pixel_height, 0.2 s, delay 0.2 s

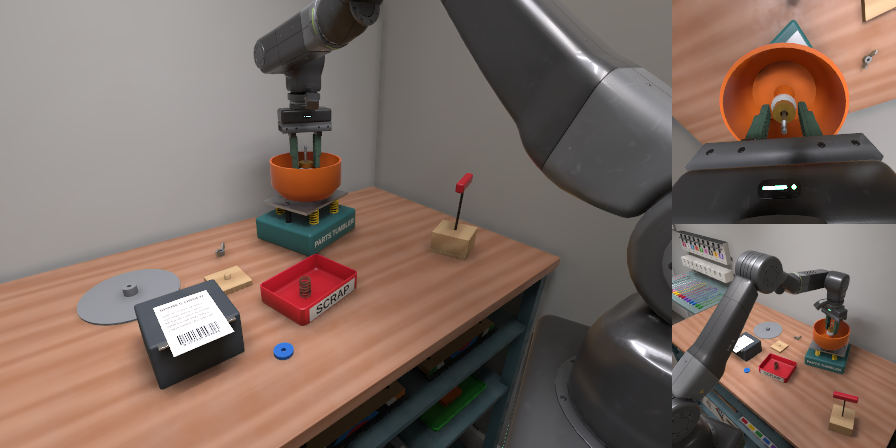R -69 218 811, 0 100 0, -94 0 -34, 39. Base. Camera 402, 0 42 91, 100 0 0

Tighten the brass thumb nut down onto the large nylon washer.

R305162184500500500461 B500500500
